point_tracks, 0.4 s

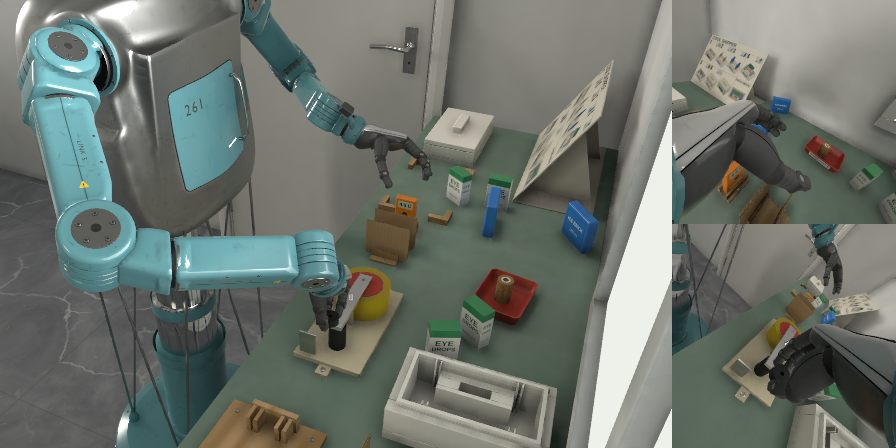R -12 155 1076, -2 83 56, 37 -51 78, 22, tips 15 27 124, 24 63 125, 5 65 125. L 148 -98 1326, 37 89 -28, -88 25 -40, 79, tips 15 0 125, 21 -94 126, 4 -94 126. Base. Camera 846, 2 -83 -56
0: (329.1, 258.0, 1.009)
1: (323.2, 323.1, 1.059)
2: (332.6, 307.5, 1.092)
3: (0.015, 0.027, 0.124)
4: (0.024, 0.063, 0.125)
5: (0.005, 0.065, 0.125)
10: (383.7, 126.9, 1.360)
11: (386.0, 181.0, 1.306)
12: (426.3, 170.7, 1.346)
13: (0.015, 0.000, 0.125)
14: (0.021, -0.094, 0.126)
15: (0.004, -0.094, 0.126)
base: (0.000, 0.000, 0.000)

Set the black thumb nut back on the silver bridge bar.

0: (344.6, 232.9, 1.063)
1: (344.1, 293.9, 1.118)
2: (341.6, 283.9, 1.141)
3: (0.017, 0.046, 0.118)
4: (0.023, 0.053, 0.122)
5: (0.005, 0.055, 0.121)
10: (383.7, 126.8, 1.360)
11: (386.0, 181.0, 1.307)
12: (426.3, 170.6, 1.346)
